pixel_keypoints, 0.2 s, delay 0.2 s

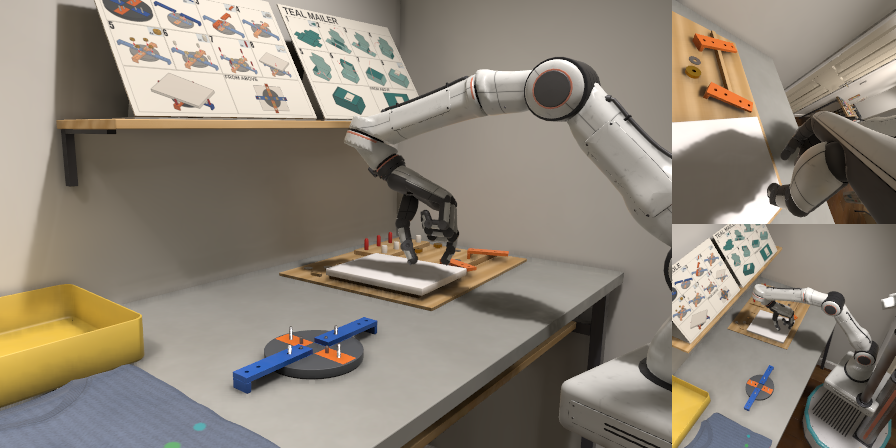R 199 68 1171, -1 100 -10, 100 0 -7, 28, tips 21 32 176, 22 101 178, 9 62 105, -14 57 94, -31 55 84. Base. Camera 358, 0 -98 -18

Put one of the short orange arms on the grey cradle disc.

R612454558603533566625530582t500500500i500500500m500500500r500500500l500500500 B500500500
